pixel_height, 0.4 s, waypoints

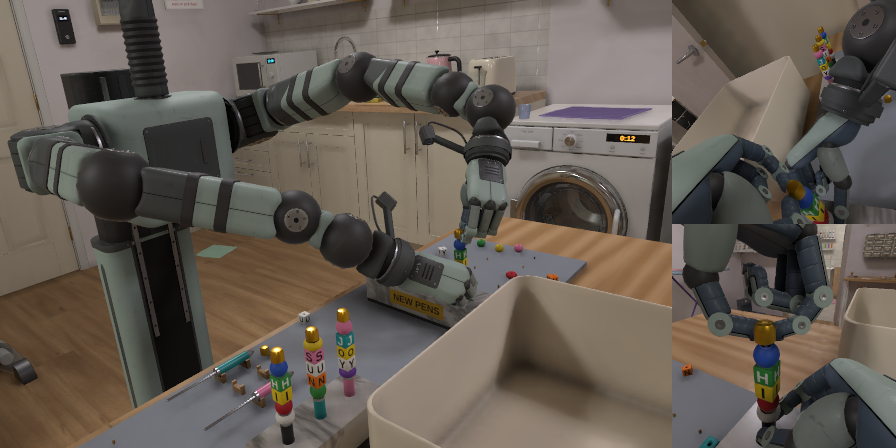R 156 343 674, 46 67 59, 79 0 -61, 2, tips 12 27 105, 13 47 105, 5 37 55, -8 35 49. L 159 270 675, -26 97 1, 1 0 100, 0, tips 13 -30 90, 18 -45 91, 6 -37 56, -8 -34 50. Base. Camera 410, -3 32 95, 100 8 0

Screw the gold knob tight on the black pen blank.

R462289067499500500498t502511496i501493497m500500497r500501499 L463241140500499500505t500505501i502493500m500500502r500500501 B500500500
